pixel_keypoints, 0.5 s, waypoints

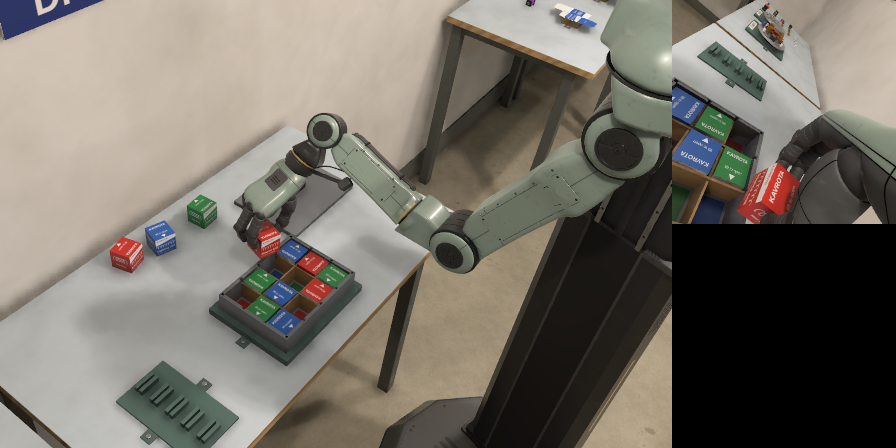R -152 20 1500, -22 66 72, -77 34 -55, 45, tips 19 22 149, 31 87 150, 8 87 150, -13 50 69. Base. Camera 1189, 9 -72 -69

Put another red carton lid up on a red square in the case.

R472503461465556459450573459t501511498i500495499m500496499r500501498
